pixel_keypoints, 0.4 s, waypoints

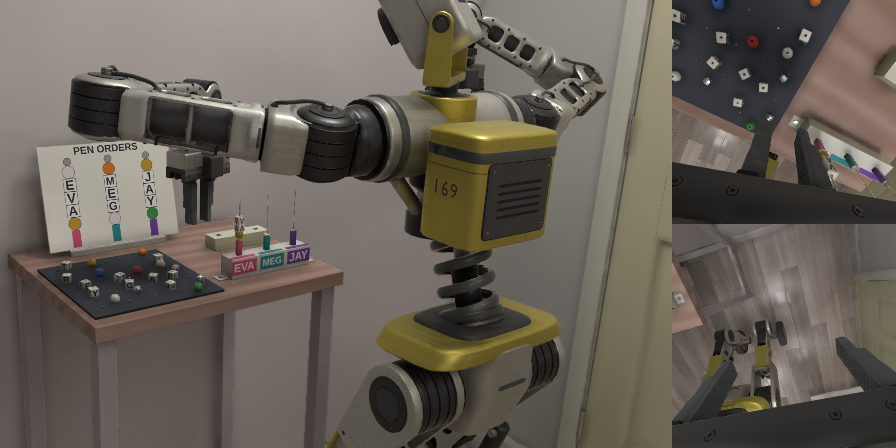R 232 -200 1549, -6 96 28, 79 -13 60, 110. L -245 -15 1374, -6 96 28, 57 -19 80, 25. Base. Camera 501, 6 -96 -28

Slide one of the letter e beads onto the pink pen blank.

R620259500 L337454502344546504329556501 B500500500
